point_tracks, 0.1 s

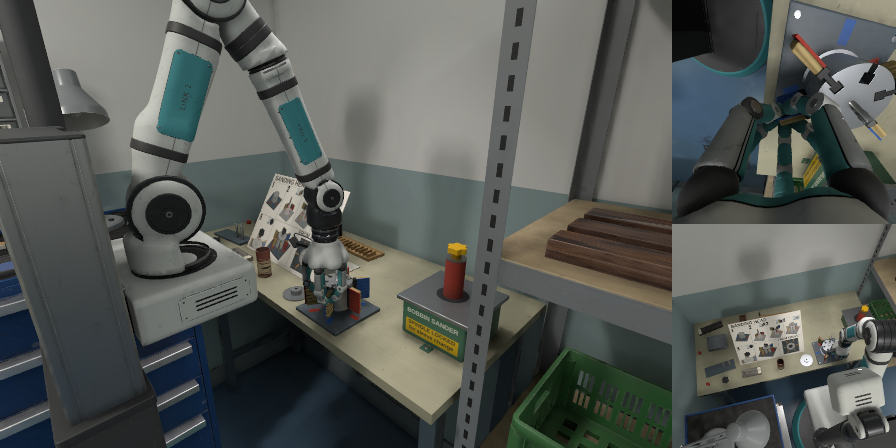R -21 173 852, 2 94 33, 100 -1 -4, 9, tips 0 -11 145, 13 -7 144, 7 14 144, -6 10 145, -13 -4 145. Base. Camera 526, -2 -94 -33
0: (324.5, 249.3, 0.812)
1: (319.9, 295.5, 0.853)
2: (332.1, 295.5, 0.852)
3: (0.000, -0.011, 0.145)
4: (0.013, -0.007, 0.144)
5: (0.007, 0.014, 0.144)
6: (-0.006, 0.010, 0.145)
7: (-0.013, -0.004, 0.145)
base: (0.000, 0.000, 0.000)

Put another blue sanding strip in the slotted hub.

0: (324.2, 249.7, 0.812)
1: (321.6, 295.9, 0.853)
2: (330.0, 295.8, 0.852)
3: (-0.001, -0.006, 0.142)
4: (0.009, -0.002, 0.141)
5: (0.007, 0.006, 0.141)
6: (-0.003, 0.000, 0.140)
7: (-0.006, -0.001, 0.141)
